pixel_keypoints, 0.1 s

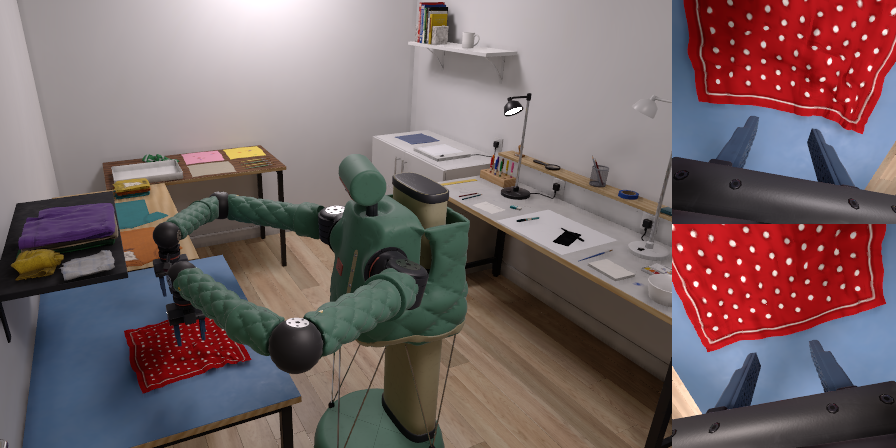R -554 228 1840, 0 92 40, -91 16 -38, 58. L -430 339 1584, 0 92 40, 91 -17 38, 58. Base. Camera 1065, 0 -92 -40

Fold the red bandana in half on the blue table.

R335554501 L351620503369667503343677502 B500500500
